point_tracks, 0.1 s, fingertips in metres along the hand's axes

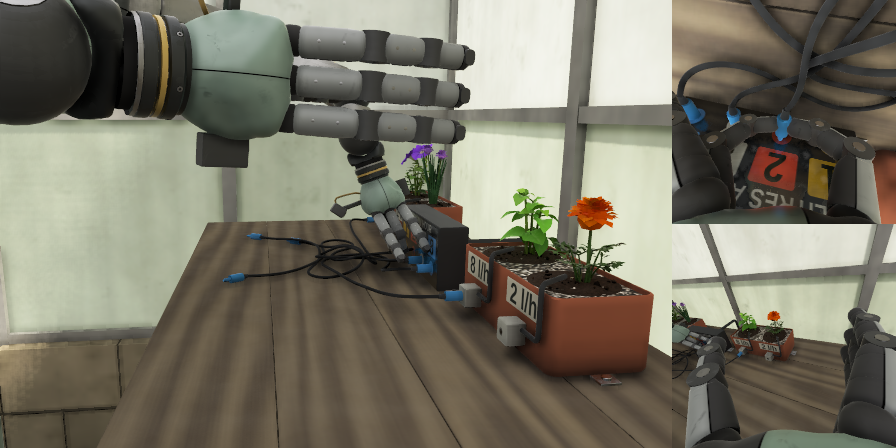R 31 -96 417, 86 -2 51, 50 21 -84, 126, tips 0 -75 145, 23 74 147, 0 74 147, -23 74 147. L 119 57 1052, 33 94 6, -14 -1 99, 6, tips 0 12 127, 23 -104 128, 0 -12 130, -23 -104 127. Base. Camera 1099, 0 -98 -19
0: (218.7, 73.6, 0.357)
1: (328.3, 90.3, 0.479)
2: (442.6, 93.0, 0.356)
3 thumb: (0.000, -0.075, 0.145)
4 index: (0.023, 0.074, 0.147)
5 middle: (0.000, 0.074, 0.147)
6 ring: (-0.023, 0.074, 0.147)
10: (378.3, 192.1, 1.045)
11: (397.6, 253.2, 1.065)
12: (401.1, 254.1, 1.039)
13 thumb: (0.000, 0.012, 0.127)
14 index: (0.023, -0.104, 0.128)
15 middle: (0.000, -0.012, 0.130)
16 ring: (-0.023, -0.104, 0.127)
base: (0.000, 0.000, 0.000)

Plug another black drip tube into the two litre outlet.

0: (219.8, 74.1, 0.357)
1: (329.1, 90.7, 0.479)
2: (443.8, 93.6, 0.356)
10: (386.4, 189.9, 1.045)
11: (406.1, 250.9, 1.063)
12: (409.4, 251.5, 1.043)
13 thumb: (0.000, -0.009, 0.111)
15 middle: (0.000, 0.015, 0.111)
16 ring: (-0.023, -0.105, 0.127)
